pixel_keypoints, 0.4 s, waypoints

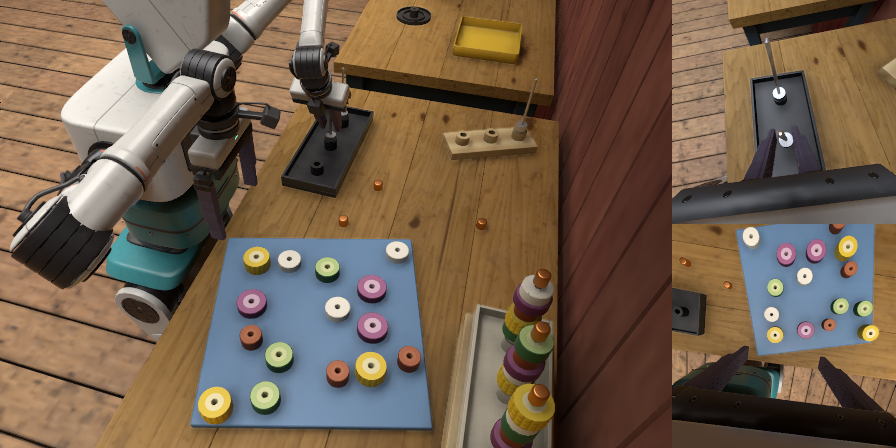R -179 -34 921, 0 68 73, -28 70 -65, 128. L -13 -252 1310, 15 31 94, 94 24 -23, 28. Base. Camera 870, 0 -68 -73

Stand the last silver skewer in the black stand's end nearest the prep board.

R388390500 L487315469508357470487350473 B500500500
